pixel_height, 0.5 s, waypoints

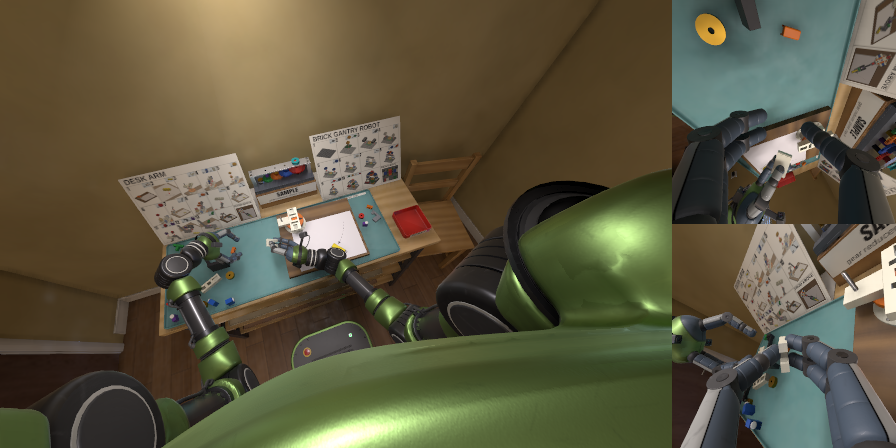R -229 759 353, -86 21 47, 47 71 53, 2, tips 0 -10 145, 12 9 147, -12 9 147. L -365 749 333, 32 88 36, -9 -35 93, 37, tips 0 28 146, 12 -27 146, -12 -27 147. Base. Camera 891, 0 87 50, 100 0 0

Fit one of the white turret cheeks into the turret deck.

R274236157575492482498t500515493i500488494m500487494 L190251107465469521504t500502500i500497500m500497500 B500500500
